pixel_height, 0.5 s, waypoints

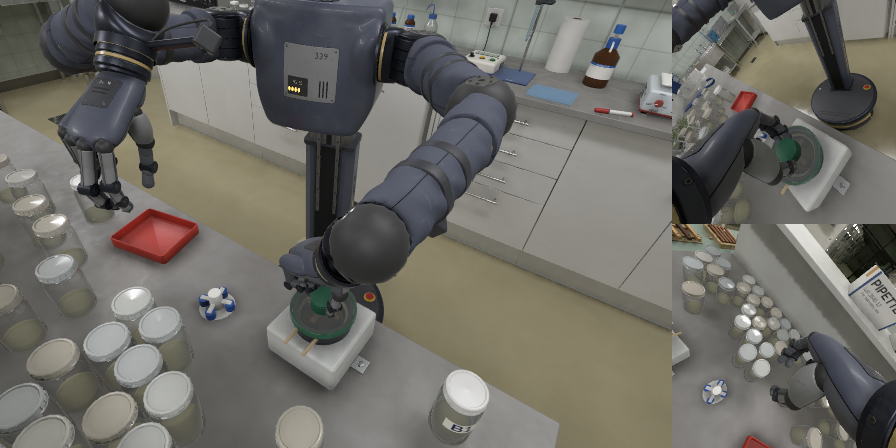R -244 283 401, 0 100 0, -27 0 -96, 37, tips 15 21 124, 23 73 125, 6 73 125, -10 40 66, -22 39 60. L 4 424 353, 1 100 0, 50 0 -86, 30, tips 14 -24 124, 25 -69 125, 6 -69 125, -9 -40 59, -21 -40 54. Base. Camera 535, 3 63 78, 100 -5 0

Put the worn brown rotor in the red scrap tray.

R133189252500500500501t500500500i500500500m500500500r500500499l500500500 L323297111499378500485t507457480i496523492m499523490r499498498l500499498 B500500500
